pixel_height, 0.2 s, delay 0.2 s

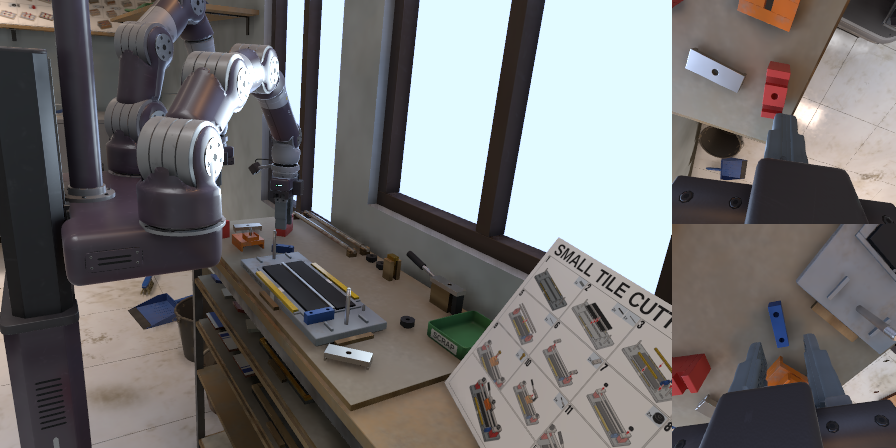R -112 398 1237, 0 100 -1, -19 -1 -98, 38. L -315 353 1342, 0 100 0, -75 0 -66, 0. Base. Camera 497, 2 30 95, 100 -6 0

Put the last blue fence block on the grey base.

R282220098501500500500 L213189145500500500500 B500500500
